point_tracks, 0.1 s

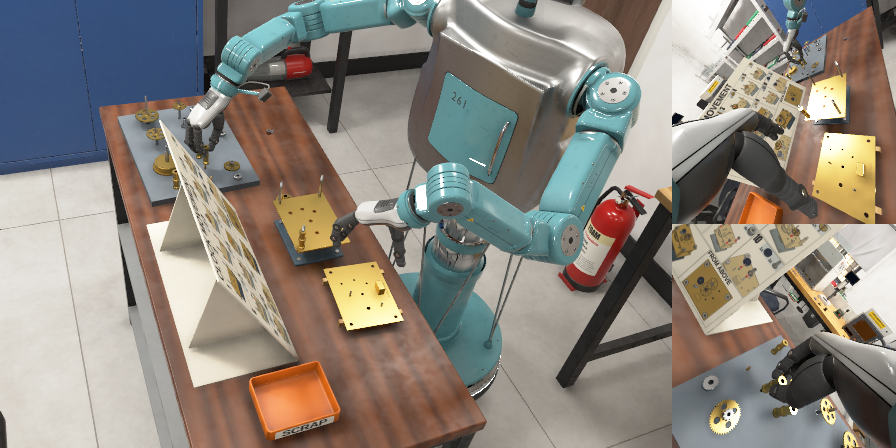R -294 -171 1553, -12 72 68, -73 40 -55, 6, tips 15 35 124, 24 57 125, 6 57 126. L 61 45 1229, -12 73 68, 91 35 -21, 96, tips 15 12 123, 21 -106 124, 4 -106 125. Base. Camera 1892, 12 -72 -68
0: (204.6, 102.6, 1.472)
1: (209.8, 145.3, 1.561)
2: (200.0, 149.3, 1.546)
3: (0.015, 0.035, 0.124)
4: (0.024, 0.057, 0.125)
5: (0.006, 0.057, 0.126)
10: (380.5, 197.7, 1.147)
11: (399.5, 259.8, 1.217)
12: (339.5, 236.7, 1.241)
13: (0.015, 0.012, 0.123)
14: (0.021, -0.106, 0.124)
15: (0.004, -0.106, 0.125)
base: (0.000, 0.000, 0.000)

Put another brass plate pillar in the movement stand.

0: (204.6, 101.1, 1.469)
1: (208.6, 144.3, 1.556)
2: (201.2, 147.3, 1.545)
3: (0.016, 0.038, 0.123)
4: (0.023, 0.054, 0.125)
5: (0.006, 0.055, 0.125)
